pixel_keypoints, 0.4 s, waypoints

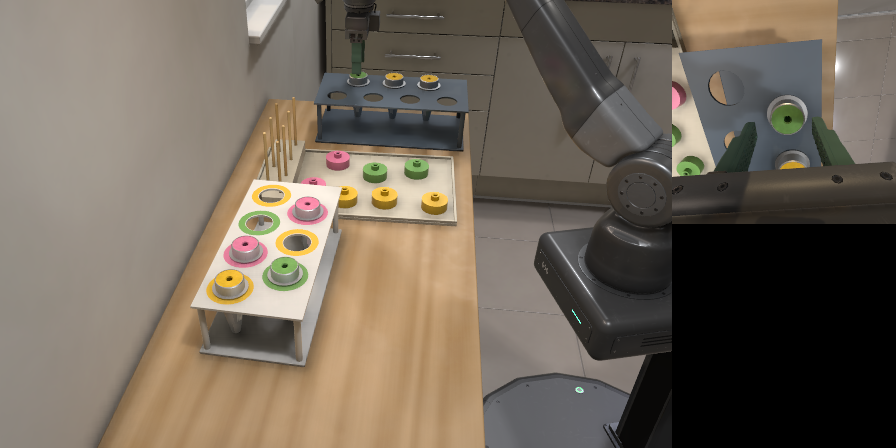R 50 -361 1468, 1 80 59, 13 -59 80, 58. Base. Camera 737, -1 -80 -60

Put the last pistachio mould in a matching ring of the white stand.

R523177503520267503524246503 B501500500
